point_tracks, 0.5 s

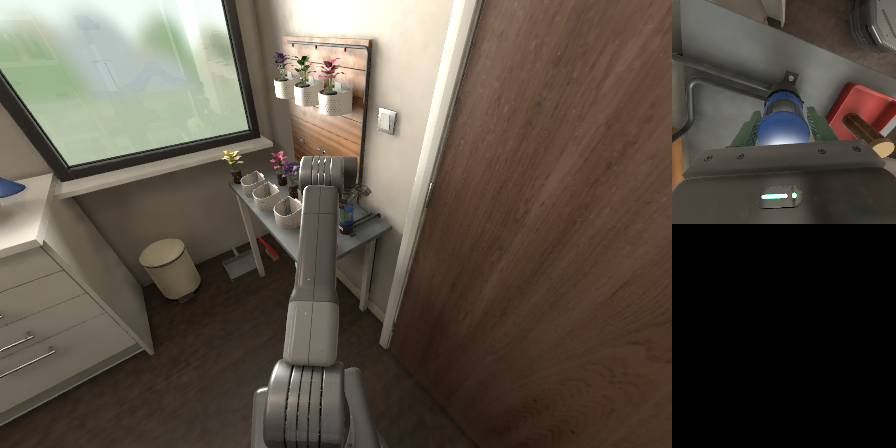R 46 -37 1066, 0 79 62, -48 54 -69, 65. Camera 715, 0 -79 -62
0: (346.7, 190.1, 0.991)
1: (350.0, 209.4, 1.095)
2: (341.2, 219.7, 1.036)

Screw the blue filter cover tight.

0: (346.7, 190.1, 0.992)
1: (346.3, 209.8, 1.092)
2: (345.5, 219.2, 1.039)
